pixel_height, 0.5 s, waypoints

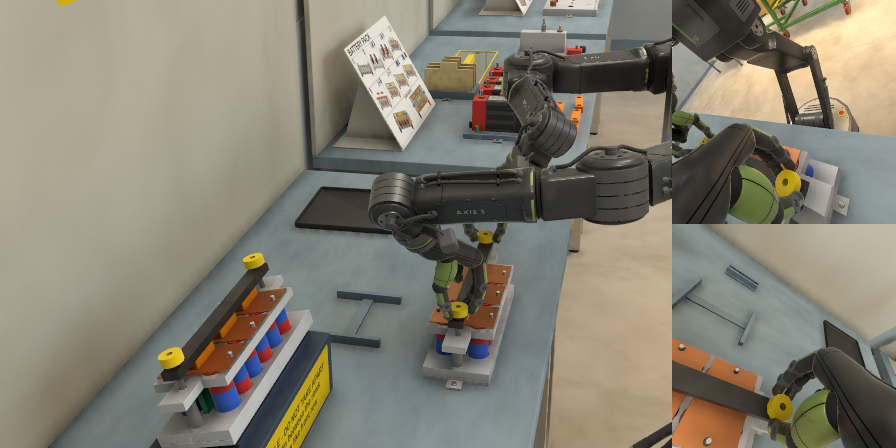R 234 697 1506, 0 100 0, -88 0 48, 23, tips 13 27 124, 24 64 125, 6 66 125, -10 41 57, -22 40 52. L 156 697 1248, 0 100 1, -86 0 -51, 23, tips 18 -27 124, 24 -65 125, 6 -66 125, -10 -41 57, -22 -41 52. Base. Camera 822, -2 40 91, 100 4 0

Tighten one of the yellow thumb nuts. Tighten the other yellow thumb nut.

R485233125501505500514t502494500i499510500m500506500r499499505l500499506 L458306125499504500514t497508499i500493500m500494500r500502505l501503504 B500500500
